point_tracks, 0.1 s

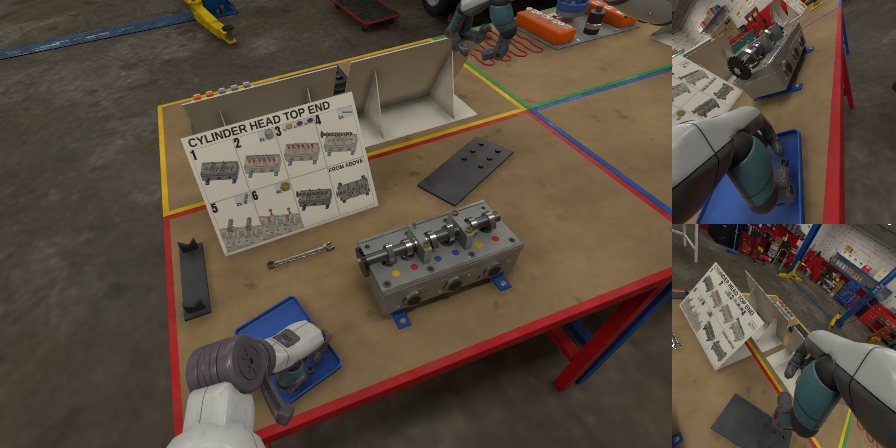R 290 -348 812, 10 67 73, -74 -45 51, 13, tips 24 35 134, 26 82 135, 9 55 92. L -54 284 765, 9 67 74, -55 65 -52, 11, tips 24 -36 133, 26 -80 135, 8 -54 93. Base. Camera 752, -9 -67 -73
0: (484.9, -7.5, 0.724)
1: (481.6, 58.0, 0.803)
2: (466.9, 54.4, 0.820)
3: (0.024, 0.035, 0.134)
4: (0.026, 0.082, 0.135)
5: (0.009, 0.055, 0.092)
10: (297.9, 340.4, 0.676)
11: (303.0, 374.4, 0.757)
12: (312.2, 361.2, 0.773)
13: (0.024, -0.036, 0.133)
14: (0.026, -0.080, 0.135)
15: (0.008, -0.054, 0.093)
base: (0.000, 0.000, 0.000)

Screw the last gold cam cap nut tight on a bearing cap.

0: (484.9, -7.6, 0.724)
1: (481.7, 58.0, 0.803)
2: (467.0, 54.3, 0.820)
3: (0.024, 0.034, 0.134)
4: (0.025, 0.083, 0.135)
10: (297.9, 340.5, 0.676)
11: (303.5, 373.9, 0.758)
12: (311.8, 362.0, 0.772)
13: (0.024, -0.040, 0.133)
14: (0.026, -0.077, 0.135)
15: (0.008, -0.054, 0.092)
